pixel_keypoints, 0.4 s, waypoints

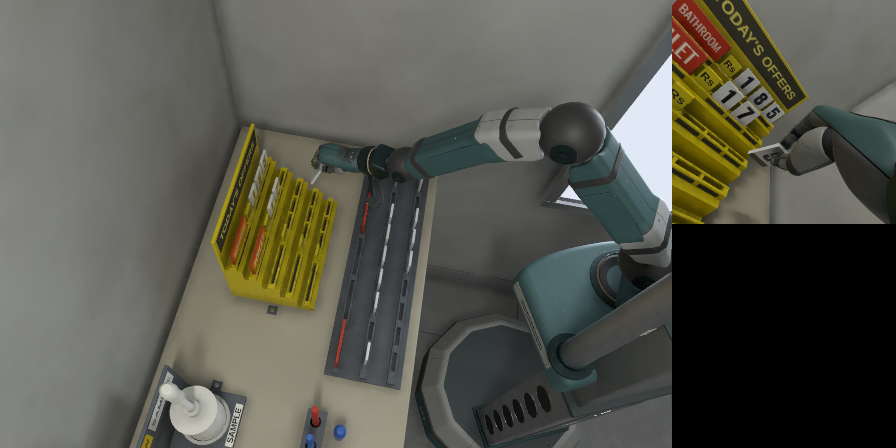R -37 -135 1270, -39 13 91, -84 -45 -30, 0, tips 15 40 124, 17 56 125, 7 45 62. Base. Camera 1245, 3 -47 -88

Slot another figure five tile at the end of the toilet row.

R480393502460415499453408498t502511497i501490496m500500500 B500500500
